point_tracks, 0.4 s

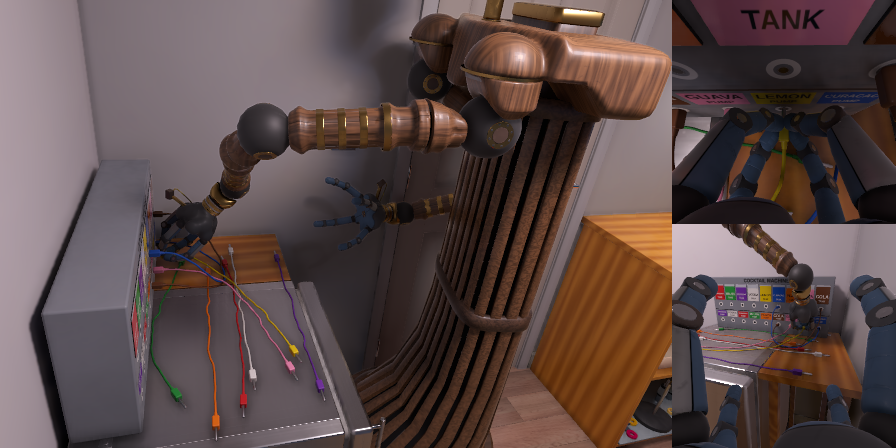R 1 -34 1511, -82 1 -57, -54 31 78, 195, tips 0 -110 179, 109 0 179, 0 109 179, -109 0 179. L -487 78 1378, -73 67 14, -63 -74 23, 10, tips 0 12 175, 11 -1 175, 3 -18 177, -17 4 177. Base. Camera 810, 10 -89 -45
0: (365.4, 212.4, 1.580)
1: (355.2, 200.5, 1.427)
2: (317.7, 222.8, 1.595)
3: (0.000, -0.110, 0.179)
4: (0.109, 0.000, 0.179)
5: (0.000, 0.109, 0.179)
6: (-0.109, 0.000, 0.179)
10: (193.8, 222.1, 1.361)
11: (161.8, 246.1, 1.382)
12: (167.6, 254.1, 1.374)
13: (0.000, 0.012, 0.175)
14: (0.011, -0.001, 0.175)
15: (0.003, -0.018, 0.177)
16: (-0.017, 0.004, 0.177)
base: (0.000, 0.000, 0.000)

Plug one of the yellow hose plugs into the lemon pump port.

0: (365.4, 212.4, 1.580)
1: (355.3, 200.5, 1.427)
2: (317.7, 222.8, 1.595)
10: (193.1, 222.6, 1.360)
11: (160.7, 246.1, 1.381)
12: (167.3, 255.1, 1.373)
13: (0.000, 0.016, 0.177)
14: (0.015, 0.000, 0.177)
15: (0.000, -0.018, 0.177)
16: (-0.016, 0.000, 0.177)
